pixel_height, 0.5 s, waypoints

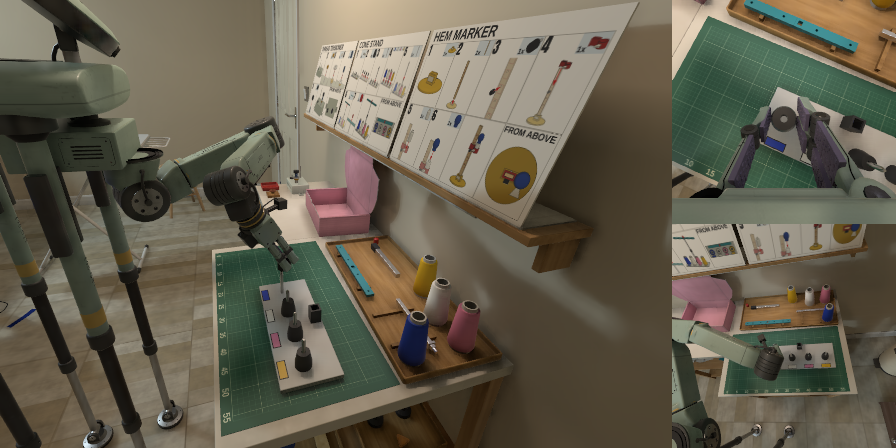R -113 432 703, 38 86 34, 67 0 -74, 33. Base. Camera 549, 2 43 90, 100 -4 0

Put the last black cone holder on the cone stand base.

R280258116499499501468 B500500500
